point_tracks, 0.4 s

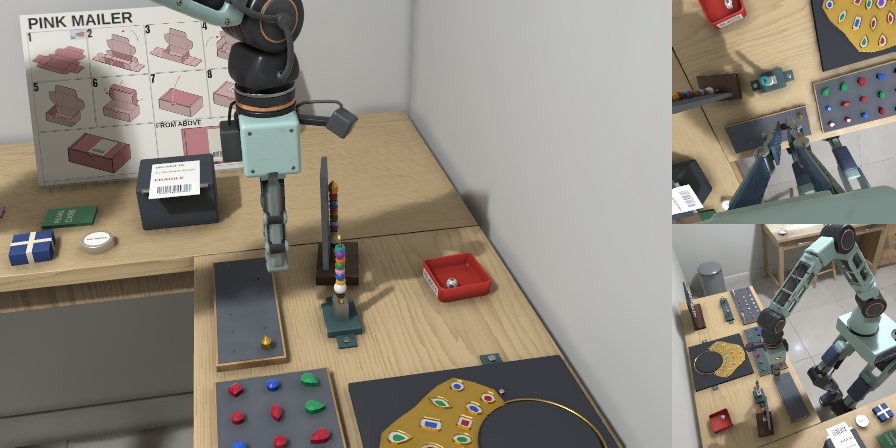R -71 32 843, 2 85 52, 16 51 -84, 11. Base. Camera 594, -2 -85 -52
0: (269.1, 158.4, 0.781)
1: (274.3, 242.7, 0.856)
2: (276.7, 256.7, 0.830)
base: (0.000, 0.000, 0.000)

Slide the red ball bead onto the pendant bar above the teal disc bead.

0: (317.4, 104.9, 0.764)
1: (318.5, 196.8, 0.837)
2: (321.7, 207.6, 0.815)
